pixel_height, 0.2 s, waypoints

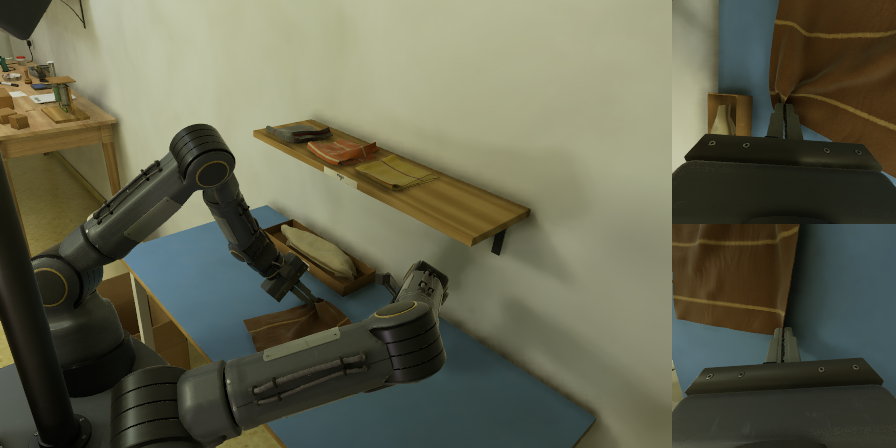R 128 757 811, -35 93 10, 73 21 65, 2. L -21 758 991, 66 74 9, -60 60 -53, 3. Base. Camera 784, 3 48 88, 100 -6 0

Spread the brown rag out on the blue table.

R374353024500500500499 L312297023507500491497 B500500500
